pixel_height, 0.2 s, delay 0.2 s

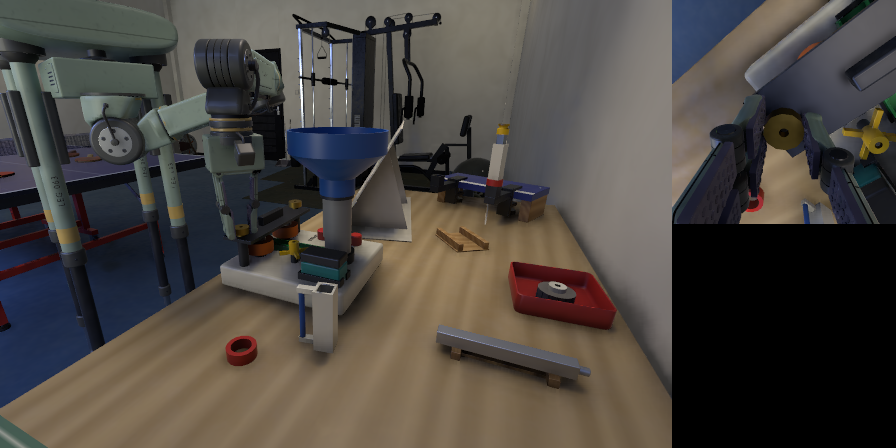R -162 191 536, 0 100 0, 88 0 47, 25. Base. Camera 313, 0 34 94, 100 0 0

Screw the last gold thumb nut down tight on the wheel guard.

R240223121500602500491 B500500500
